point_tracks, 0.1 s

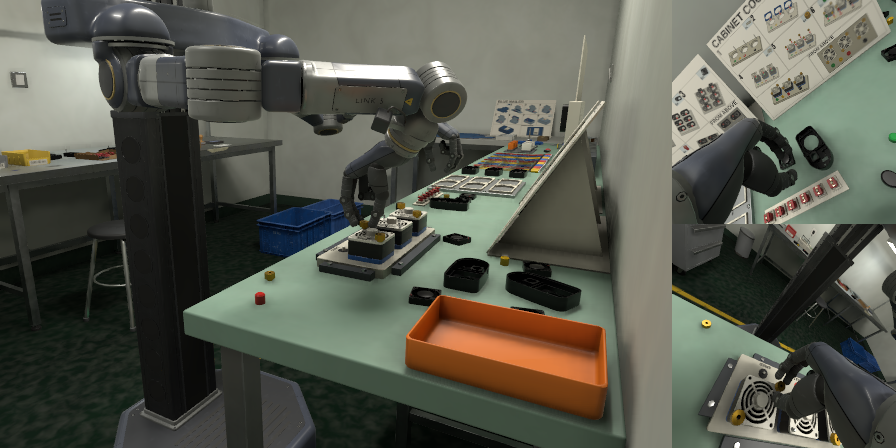R 49 -8 788, -1 97 26, -77 -17 62, 16, tips 14 31 124, 24 62 125, 6 63 126, -10 41 66, -22 39 59. L 271 -149 1212, -1 97 26, -88 -12 45, 22, tips 16 -28 125, 24 -65 125, 6 -65 125, -10 -40 66, -22 -40 59. Base. Camera 267, 0 -97 -26
0: (365.9, 146.7, 0.756)
1: (372.8, 220.3, 0.777)
2: (355.5, 216.7, 0.799)
3: (0.014, 0.031, 0.124)
4: (0.024, 0.062, 0.125)
5: (0.006, 0.063, 0.126)
6: (-0.010, 0.041, 0.066)
7: (-0.022, 0.039, 0.059)
10: (442.6, 118.3, 1.181)
11: (431.7, 165.2, 1.221)
12: (447.8, 166.3, 1.202)
13: (0.016, -0.028, 0.125)
14: (0.024, -0.065, 0.125)
15: (0.006, -0.065, 0.125)
16: (-0.010, -0.040, 0.066)
17: (-0.022, -0.040, 0.059)
base: (0.000, 0.000, 0.000)

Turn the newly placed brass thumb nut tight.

0: (366.0, 146.7, 0.757)
1: (372.7, 220.2, 0.777)
2: (355.9, 216.8, 0.799)
3: (0.015, 0.033, 0.124)
4: (0.024, 0.061, 0.125)
5: (0.006, 0.060, 0.126)
7: (-0.021, 0.039, 0.060)
10: (442.7, 118.4, 1.182)
11: (431.8, 165.3, 1.222)
12: (447.8, 166.4, 1.203)
13: (0.015, -0.028, 0.125)
15: (0.006, -0.066, 0.125)
17: (-0.021, -0.040, 0.059)
